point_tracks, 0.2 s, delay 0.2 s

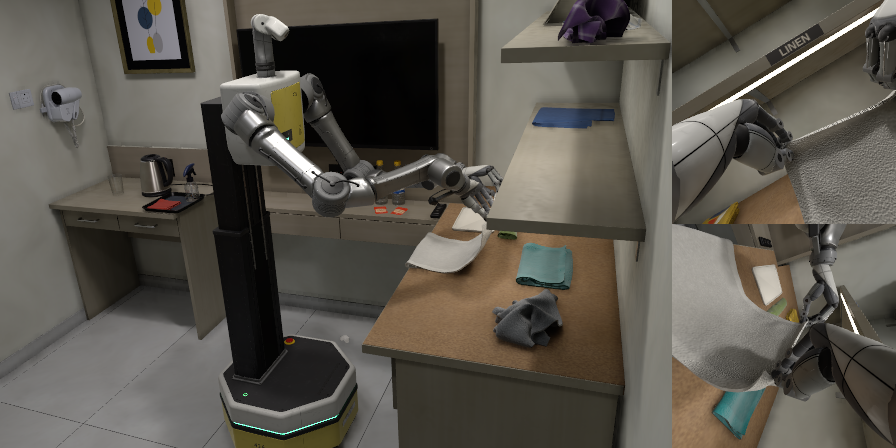R 475 -24 1847, 66 75 9, 30 -37 88, 0, tips 18 47 132, 26 54 136, 7 48 133, -11 51 131. L 554 -100 2023, 60 79 -12, -62 55 56, 0, tips 18 -47 132, 29 -60 136, 7 -57 135, -11 -53 132. Base. Camera 887, -7 -93 -36
0: (462.6, 186.4, 1.835)
1: (486.8, 216.5, 1.838)
2: (487.3, 214.2, 1.855)
3: (0.018, 0.047, 0.132)
4: (0.026, 0.054, 0.136)
5: (0.007, 0.048, 0.133)
6: (-0.011, 0.051, 0.131)
10: (474.8, 166.3, 2.037)
11: (494.6, 195.3, 2.029)
12: (499.1, 191.9, 2.018)
13: (0.018, -0.047, 0.132)
14: (0.029, -0.060, 0.136)
15: (0.007, -0.057, 0.135)
16: (-0.011, -0.053, 0.132)
base: (0.000, 0.000, 0.000)

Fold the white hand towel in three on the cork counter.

0: (472.6, 193.6, 1.830)
1: (497.7, 223.3, 1.830)
2: (498.1, 220.9, 1.848)
3: (0.020, 0.070, 0.120)
4: (0.019, 0.034, 0.126)
5: (0.006, 0.042, 0.130)
6: (-0.011, 0.052, 0.132)
10: (483.1, 172.8, 2.036)
11: (504.5, 200.9, 2.024)
12: (508.9, 197.3, 2.012)
13: (0.021, -0.073, 0.120)
14: (0.022, -0.041, 0.127)
15: (0.006, -0.048, 0.131)
16: (-0.011, -0.052, 0.132)
